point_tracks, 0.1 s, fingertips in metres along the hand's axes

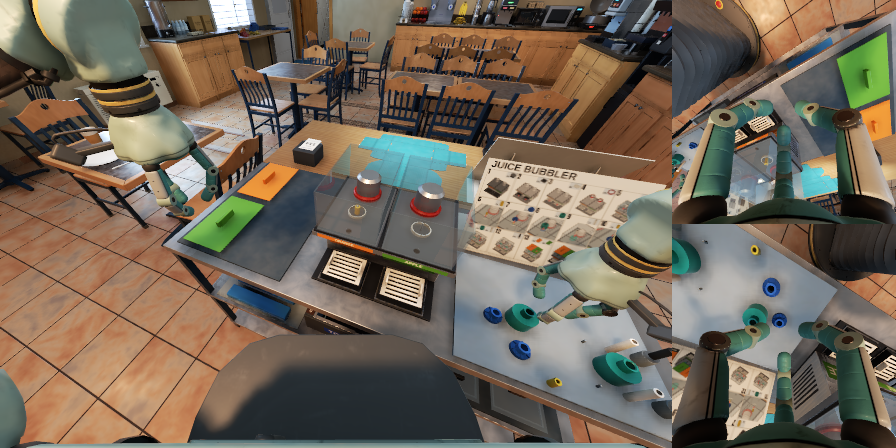R 413 158 429, 0 70 71, -91 -30 29, 39, tips 0 -27 147, 24 14 147, -23 14 146. L -253 -43 391, 0 69 72, -93 -27 26, 30, tips 0 23 147, 20 -11 147, -20 -12 147. Base. Camera 616, 0 -70 -72
0: (605.0, 271.5, 0.343)
1: (569.5, 312.1, 0.420)
2: (533.1, 299.6, 0.437)
3 thumb: (0.000, -0.027, 0.147)
4 index: (0.024, 0.014, 0.147)
5 middle: (-0.023, 0.014, 0.146)
10: (148.4, 130.2, 0.304)
11: (179.1, 195.0, 0.397)
12: (200.9, 201.9, 0.384)
13 thumb: (0.000, 0.023, 0.147)
14 index: (0.020, -0.011, 0.147)
15 middle: (-0.020, -0.012, 0.147)
base: (0.000, 0.000, 0.000)

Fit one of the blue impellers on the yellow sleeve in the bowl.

0: (600.5, 299.1, 0.368)
1: (567.9, 332.9, 0.445)
2: (533.3, 319.9, 0.463)
10: (148.3, 130.2, 0.304)
11: (179.1, 195.0, 0.397)
12: (200.9, 201.8, 0.384)
14 index: (0.020, -0.012, 0.147)
15 middle: (-0.020, -0.011, 0.147)
